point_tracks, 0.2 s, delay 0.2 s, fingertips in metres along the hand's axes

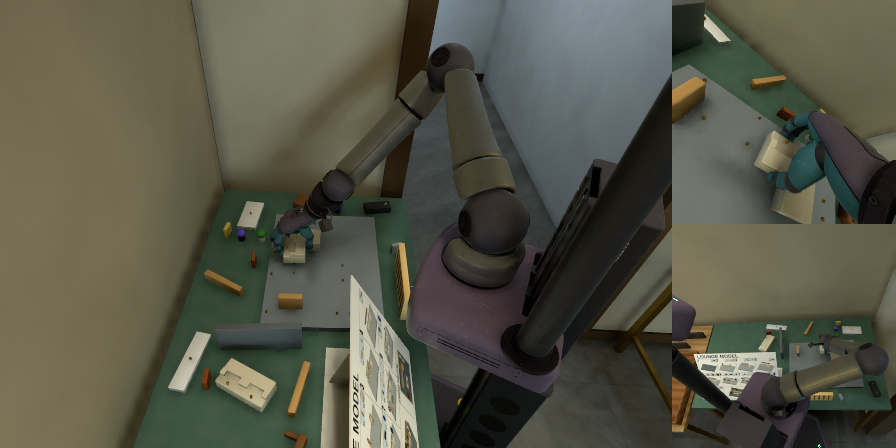R -112 67 1142, -2 73 68, -100 -2 -1, 52, tips 15 12 124, 24 80 125, 7 80 125, -10 43 56, -22 42 51. Base. Camera 889, 4 -73 -68
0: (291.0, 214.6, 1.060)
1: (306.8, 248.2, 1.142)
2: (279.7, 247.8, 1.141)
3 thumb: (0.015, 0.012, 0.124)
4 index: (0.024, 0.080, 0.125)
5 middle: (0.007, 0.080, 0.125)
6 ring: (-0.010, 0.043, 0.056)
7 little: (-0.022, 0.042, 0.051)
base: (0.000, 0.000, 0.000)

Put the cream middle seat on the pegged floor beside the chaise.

0: (291.1, 217.9, 1.067)
1: (304.1, 251.0, 1.149)
2: (282.6, 250.6, 1.149)
3 thumb: (0.017, 0.035, 0.120)
4 index: (0.023, 0.068, 0.124)
5 middle: (0.006, 0.069, 0.123)
